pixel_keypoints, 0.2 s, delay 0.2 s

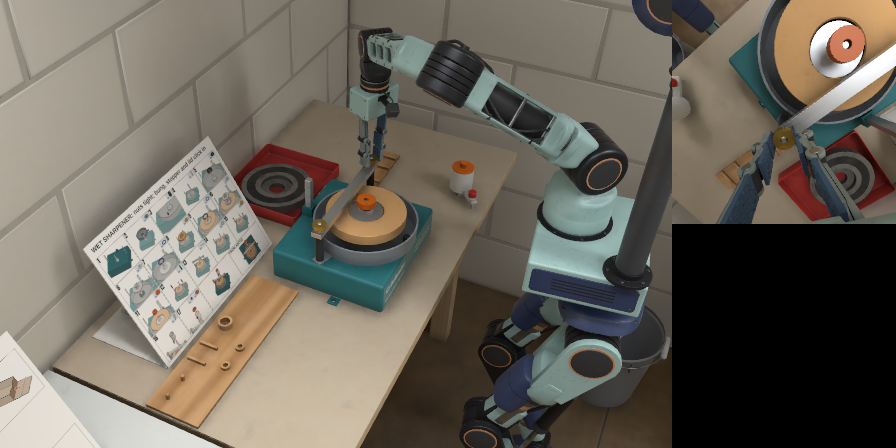R 82 -160 1833, -1 76 65, -75 43 -51, 28. Base. Camera 2032, 1 -76 -64

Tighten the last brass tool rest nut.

R536329500539394495531397505 B500500500
